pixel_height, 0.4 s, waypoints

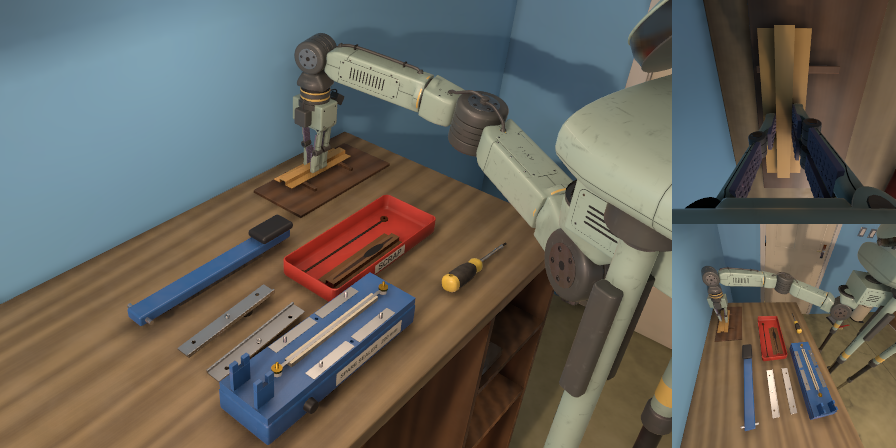R -20 757 1327, 0 100 0, 76 0 -65, 19. Base. Camera 793, 2 57 82, 100 -4 0

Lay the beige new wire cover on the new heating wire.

R313133104500500500498 B500500500
